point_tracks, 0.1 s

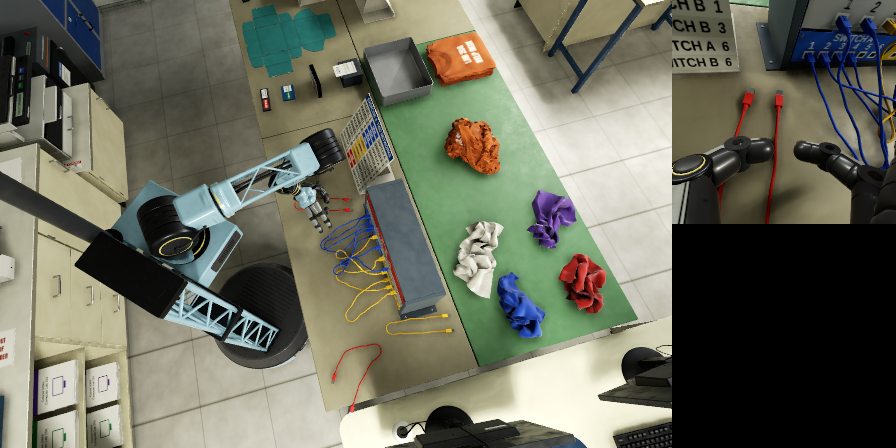R -39 -85 1752, 72 36 59, -1 86 -51, 21, tips 0 -23 158, 30 125 157, 0 21 160, -30 125 157. Camera 1659, -5 -37 -93
0: (306.9, 194.3, 1.681)
1: (326.7, 201.2, 1.763)
2: (326.6, 208.5, 1.742)
3: (0.000, -0.023, 0.158)
4: (0.030, 0.125, 0.157)
5: (0.000, 0.021, 0.160)
6: (-0.030, 0.125, 0.157)

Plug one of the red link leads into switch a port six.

0: (310.0, 199.3, 1.678)
1: (329.4, 203.1, 1.764)
2: (330.7, 210.2, 1.743)
5: (0.000, 0.020, 0.161)
